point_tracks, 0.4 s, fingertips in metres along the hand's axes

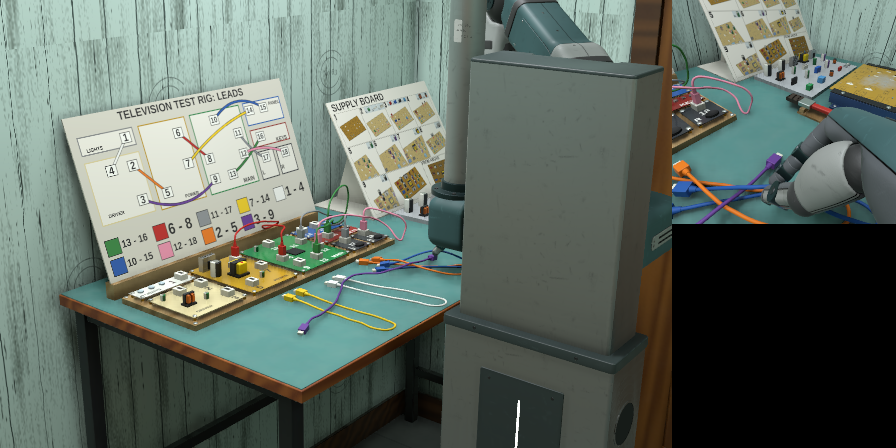R 210 49 1929, -58 68 44, 34 -29 89, 0, tips 16 39 125, 16 54 126, 6 44 69. Base. Camera 698, 0 -95 -31
0: (476.6, 206.5, 1.876)
1: (437.2, 248.9, 1.920)
2: (439.6, 245.8, 1.938)
3 thumb: (0.016, 0.039, 0.125)
4 index: (0.016, 0.054, 0.126)
5 middle: (0.006, 0.044, 0.069)
base: (0.000, 0.000, 0.000)

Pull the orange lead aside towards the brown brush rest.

0: (480.4, 180.5, 1.850)
1: (444.5, 228.2, 1.890)
2: (446.4, 225.1, 1.908)
3 thumb: (0.016, 0.053, 0.121)
4 index: (0.018, 0.039, 0.121)
5 middle: (0.006, 0.044, 0.064)
